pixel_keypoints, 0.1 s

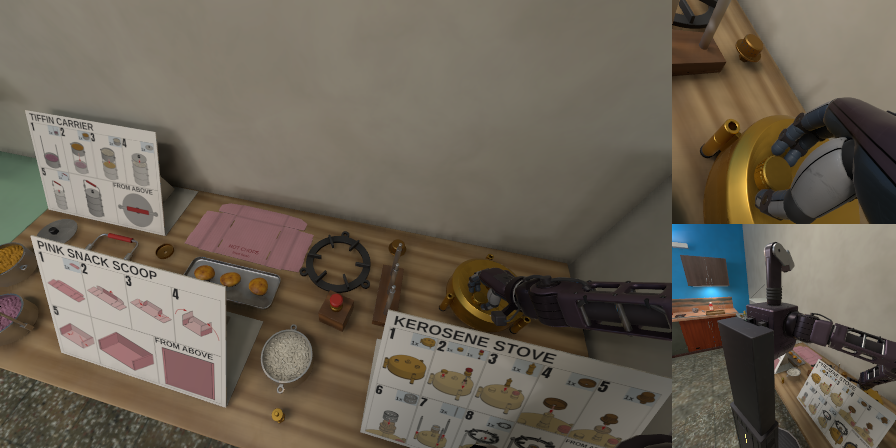R 324 164 704, 0 62 78, -21 -77 61, 30, tips 13 19 105, 20 61 105, 5 60 105, -8 33 52, -18 33 46. Base. Camera 757, 0 -62 -78

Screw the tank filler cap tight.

R664567501652622503632594499t500497499i500501500m500502500r500501503l500500501 B500500500
